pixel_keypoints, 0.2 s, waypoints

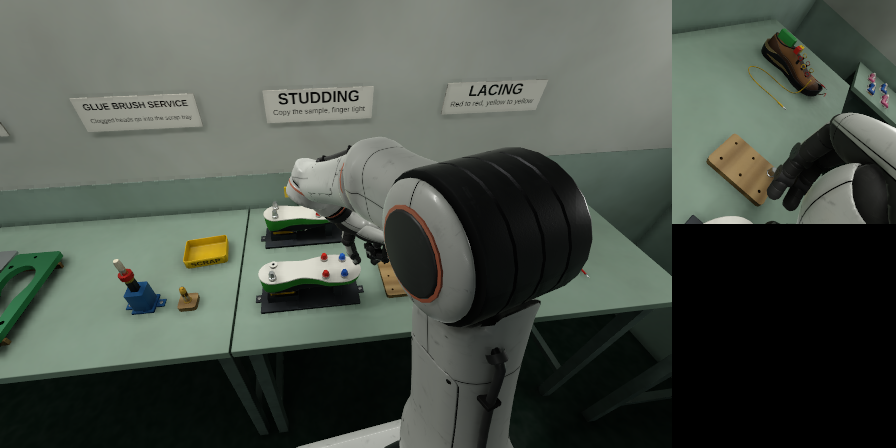R 75 84 798, -2 76 65, 97 -15 19, 22, tips 21 45 176, 33 88 179, 9 88 178, -14 57 94, -30 56 85. Base. Camera 761, 0 -75 -67

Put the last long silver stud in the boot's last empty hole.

R552498514541553511552545517t500499500i501500500m500501500l500500500 B500500500
